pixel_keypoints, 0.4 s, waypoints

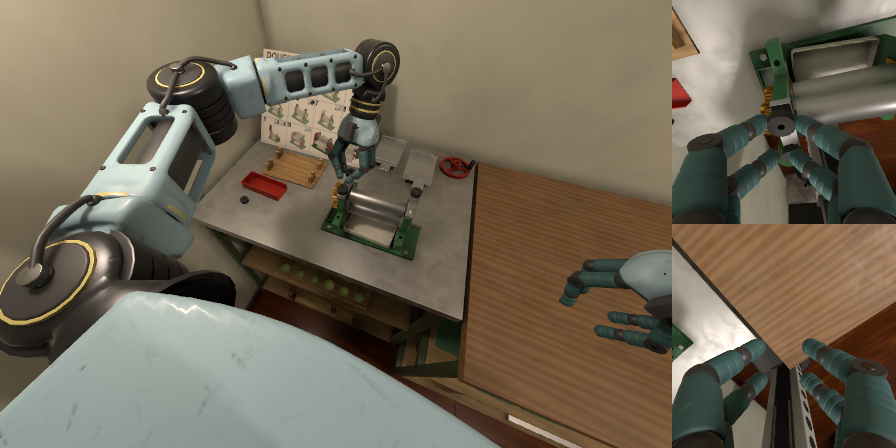R 385 125 333, 0 55 83, 52 71 -48, 32, tips 19 -24 131, 19 24 131, -19 24 131, -19 -25 131. L 30 -122 541, -18 75 64, 82 47 -32, 20, tips 19 16 131, 19 -21 131, -19 -11 129, -19 13 129. Base. Head 29 56. Camera 561, 0 -56 -83

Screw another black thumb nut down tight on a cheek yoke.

R861582500740603497774646503t500499500i500500500m500501500r500499499 L529357470508422516509412516t500493498i500516494m500506497r500493497 B500500500 E500500
